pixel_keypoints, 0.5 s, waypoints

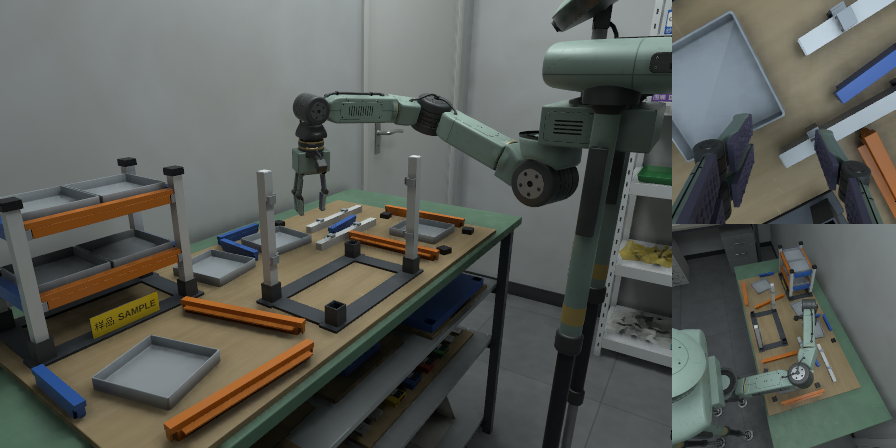R -65 -49 1251, -2 91 40, 93 -13 35, 50. Base. Camera 461, -1 -95 -31

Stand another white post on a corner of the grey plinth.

R468412533461472560486473530 B500500500
